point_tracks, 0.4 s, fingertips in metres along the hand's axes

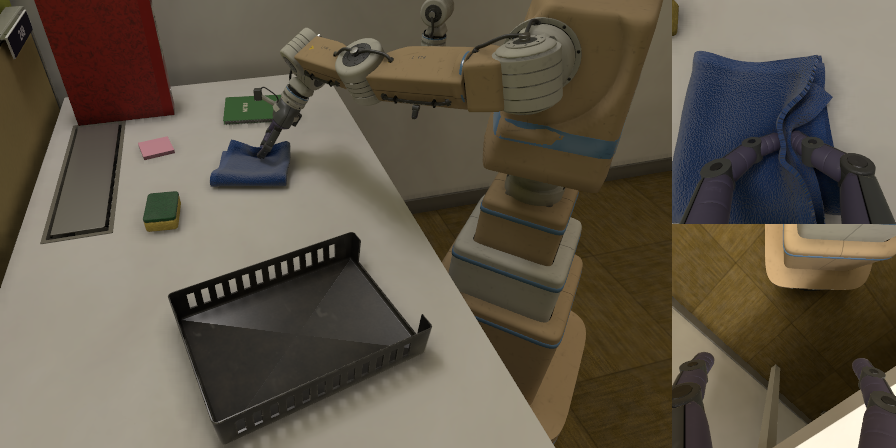R 238 -322 1332, 0 77 64, -50 55 -67, 126, tips 0 -74 146, 0 74 147. L -181 -174 1223, -54 71 45, -4 -55 83, 3, tips 0 11 144, 0 -8 144. Camera 672, 0 -77 -64
0: (430.6, 56.8, 1.256)
1: (435.3, 91.0, 1.381)
2: (414.1, 112.5, 1.283)
3 thumb: (0.000, -0.074, 0.146)
4 index: (0.000, 0.074, 0.147)
10: (284.7, 111.3, 1.170)
11: (260.7, 149.5, 1.233)
12: (259.9, 153.6, 1.214)
13 thumb: (0.000, 0.011, 0.144)
14 index: (0.000, -0.008, 0.144)

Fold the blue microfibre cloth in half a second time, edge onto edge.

0: (430.6, 56.8, 1.256)
1: (435.3, 90.9, 1.381)
2: (414.1, 112.5, 1.284)
10: (278.7, 100.8, 1.137)
11: (254.3, 140.8, 1.199)
12: (253.5, 144.4, 1.182)
13 thumb: (0.000, -0.012, 0.132)
14 index: (0.000, 0.022, 0.125)
